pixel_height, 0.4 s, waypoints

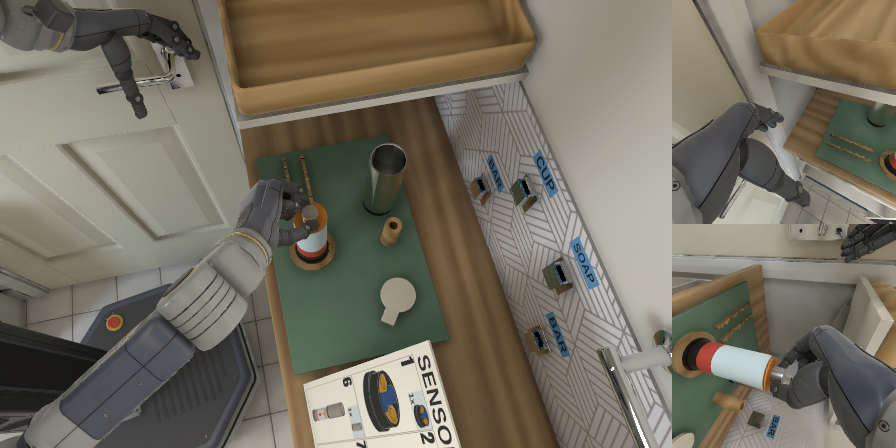R -29 617 260, 71 64 29, -38 0 92, 9, tips 15 30 125, 15 64 126, 7 45 62, -10 43 56, -22 42 51. L -228 544 434, 38 90 -22, -49 -1 -87, 96, tips 15 12 123, 21 -106 124, 4 -106 125, -13 -107 122, -28 -104 102. Base. Camera 786, 2 93 37, 100 -2 0

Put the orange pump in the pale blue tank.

R305214166500500500502t500498500i500502500m500500500r500500500l501499500 L165079242 B500500500
